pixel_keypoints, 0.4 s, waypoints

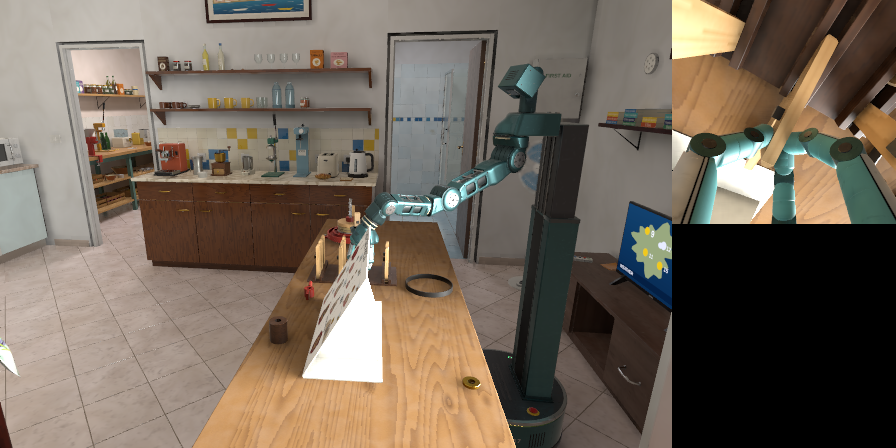R 100 157 1471, 1 97 23, 99 1 -11, 5, tips 0 -19 153, 6 3 148, -5 3 148. Base. Camera 635, 0 -96 -28

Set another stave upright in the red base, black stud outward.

R527495490521544491534545489t500536476i474483475m527482473 B500500500
